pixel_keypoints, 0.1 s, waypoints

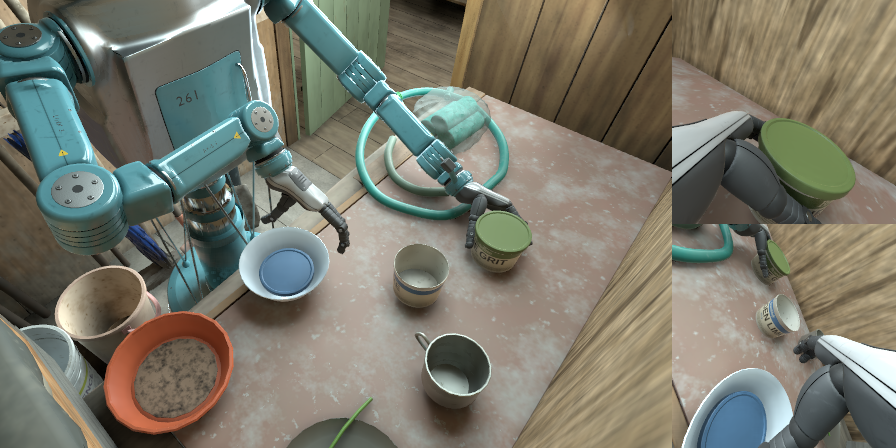R -60 22 818, -12 83 55, 93 30 -24, 96, tips 14 -32 111, 21 127 110, 4 125 113. L 333 38 908, 3 96 -28, -100 3 -2, 96, tips 15 12 123, 21 -108 123, 5 -99 125. Camera 1546, 0 -66 -75

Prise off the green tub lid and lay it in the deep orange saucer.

R485424499451496501509521504t500500500i500498502m500501499 L652444500639526501681525500t501468504i499515504m500509501
